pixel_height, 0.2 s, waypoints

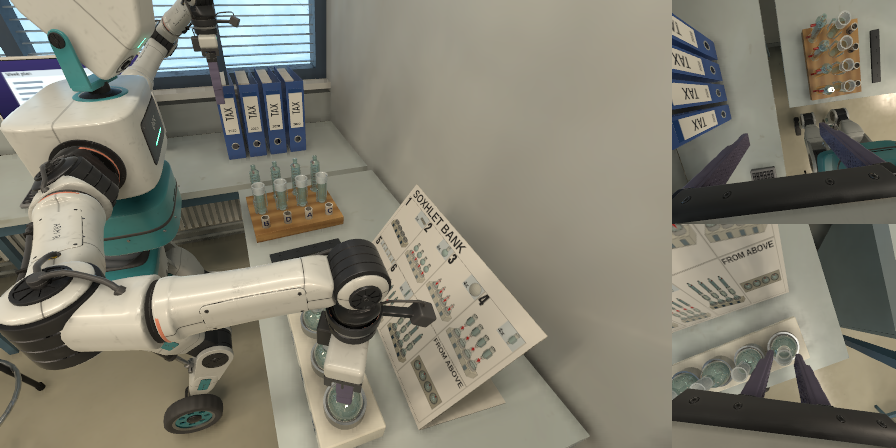R 28 519 231, 0 100 0, -21 0 -98, 38. L -368 320 1041, 0 100 0, 32 0 -95, 128. Base. Camera 672, 1 63 77, 100 -2 0

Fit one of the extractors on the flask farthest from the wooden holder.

L218092352 B500500500
